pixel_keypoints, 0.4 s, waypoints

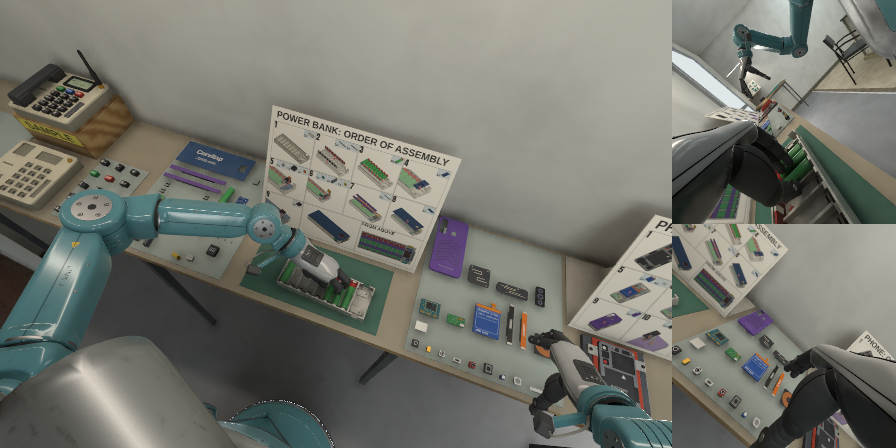R 351 261 579, -5 51 86, 33 -80 50, 96, tips 15 -12 123, 21 106 124, 4 106 125. L -13 143 764, 22 57 79, -89 -22 40, 21, tips 15 -29 125, 21 -65 125, 4 -65 126. Base. Camera 1620, 5 -52 -86

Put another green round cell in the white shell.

Rt500500500 L476546472480579478500587477t500500500i500500500m500501500 B500500500
